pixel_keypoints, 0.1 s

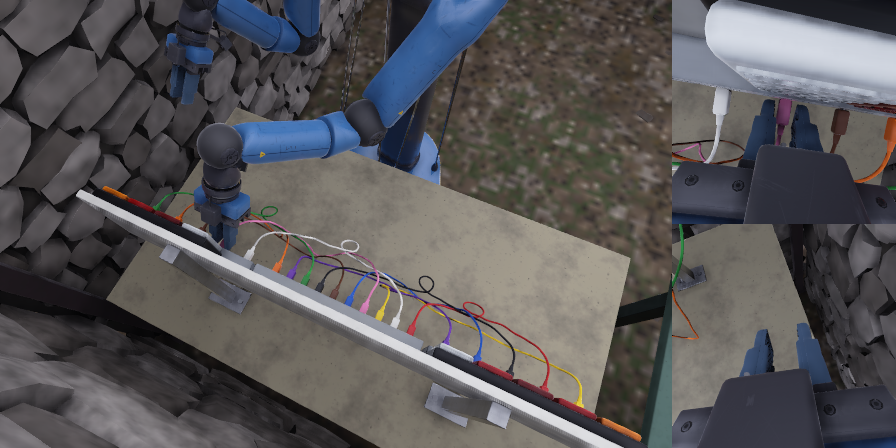R -359 -300 947, -35 79 51, -81 -53 26, 26. L -230 32 832, -16 73 66, -90 -38 21, 19. Base. Camera 1042, -5 -37 -93

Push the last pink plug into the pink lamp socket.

R355229500 L386443484371502490404524480 B500500500
